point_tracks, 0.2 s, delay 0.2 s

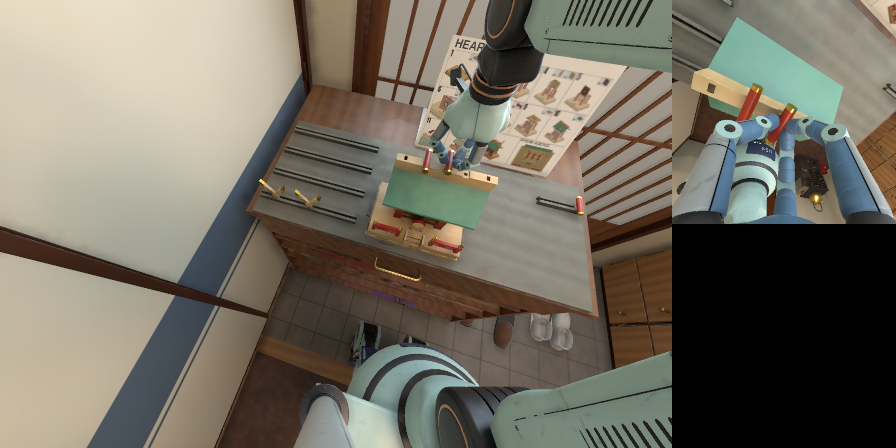R 236 -130 487, 9 41 91, 94 25 -21, 7, tips 0 -15 146, 6 8 143, -6 8 143. Base. Camera 641, 0 -42 -91
0: (479.4, 107.8, 0.379)
1: (445.5, 157.0, 0.490)
2: (459.5, 159.6, 0.484)
3: (0.000, -0.015, 0.146)
4: (0.006, 0.008, 0.143)
5: (-0.006, 0.008, 0.143)
base: (0.000, 0.000, 0.000)

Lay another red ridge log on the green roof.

0: (475.3, 113.5, 0.389)
1: (445.2, 160.9, 0.499)
2: (455.4, 162.8, 0.495)
3: (0.000, 0.000, 0.138)
4: (-0.005, -0.003, 0.135)
5: (0.005, -0.003, 0.134)
